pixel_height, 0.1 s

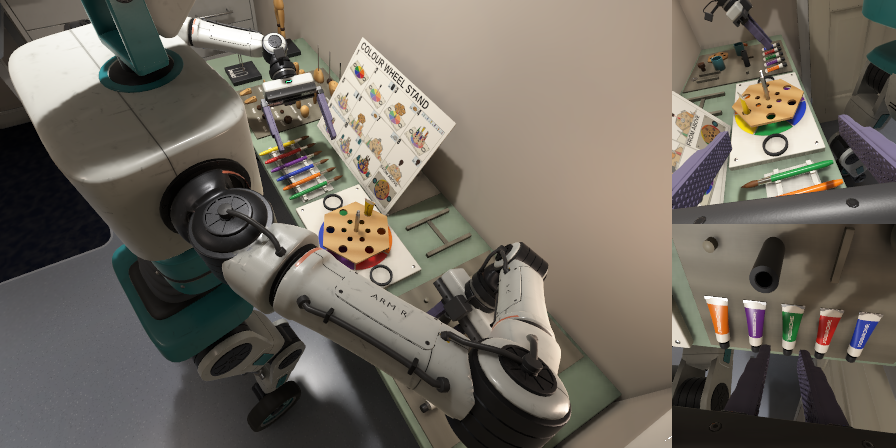R 181 719 221, -48 85 -22, 41 0 -91, 33. L -60 622 699, 34 47 -81, -92 0 -39, 128. Base. Camera 787, 2 82 58, 100 -2 0

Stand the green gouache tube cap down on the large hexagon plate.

R417343061500498500500 L306140165 B500500500
